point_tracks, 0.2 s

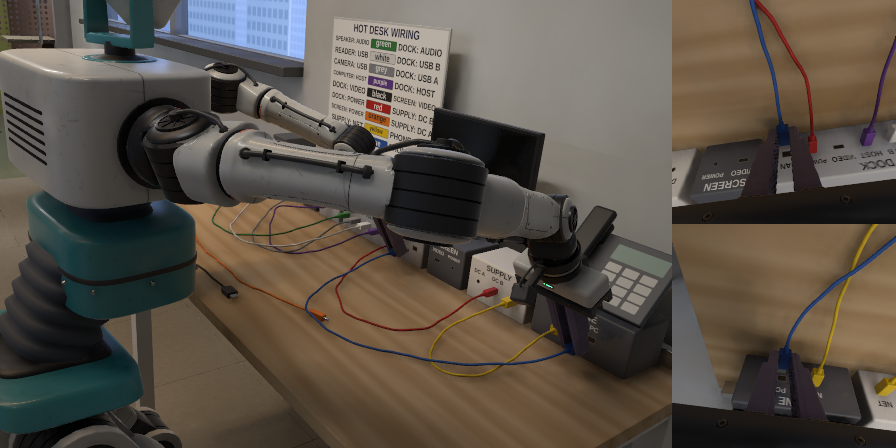R 369 183 957, 36 74 57, -57 -31 76, 15. L 125 49 1284, 35 74 57, -57 -32 76, 15. Base. Camera 1284, 6 -94 -34
0: (561.6, 288.8, 0.889)
1: (583.1, 346.7, 0.944)
2: (563.7, 336.4, 0.971)
10: (377.3, 202.6, 1.215)
11: (390.1, 243.6, 1.297)
12: (400.9, 249.4, 1.271)
base: (0.000, 0.000, 0.000)

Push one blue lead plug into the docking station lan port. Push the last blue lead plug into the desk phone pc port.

0: (563.9, 287.5, 0.894)
1: (580.9, 343.1, 0.954)
2: (569.8, 337.2, 0.969)
10: (380.3, 202.1, 1.219)
11: (395.1, 244.3, 1.295)
12: (401.3, 247.6, 1.280)
